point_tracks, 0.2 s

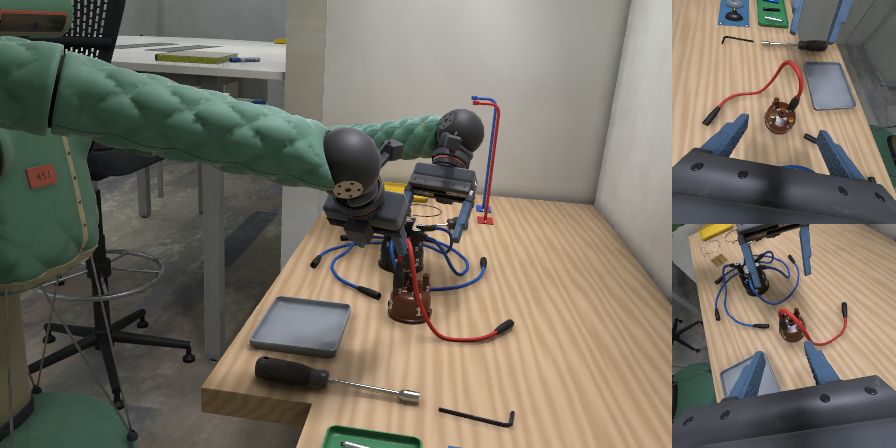R 69 28 972, 27 50 82, 90 17 -40, 55. L 162 9 1120, -34 87 -36, -89 -18 41, 94. Camera 486, 5 -95 -31
0: (361.7, 199.6, 0.873)
1: (358.1, 237.0, 0.987)
2: (403.5, 246.2, 0.957)
10: (446.2, 171.0, 1.163)
11: (396.7, 222.4, 1.143)
12: (458.7, 234.5, 1.096)

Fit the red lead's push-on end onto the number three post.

done
